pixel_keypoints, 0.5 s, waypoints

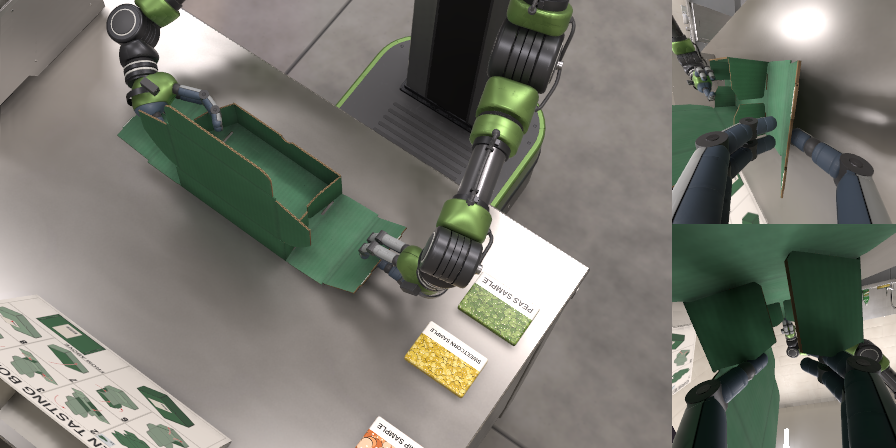R -225 -155 1894, 79 60 -15, 62 -76 19, 34, tips 0 -26 145, 12 25 146, -12 25 147. L 65 53 1823, -62 -19 76, 50 66 57, 13, tips 0 14 142, 12 -16 144, -12 -16 144. Base. Camera 1752, -1 -40 -92

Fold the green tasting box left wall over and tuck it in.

R320309506360389505383349506t500491502i500500501m500501500 L554501465513498470496465463t500514504i500494502m500493502 B500500500
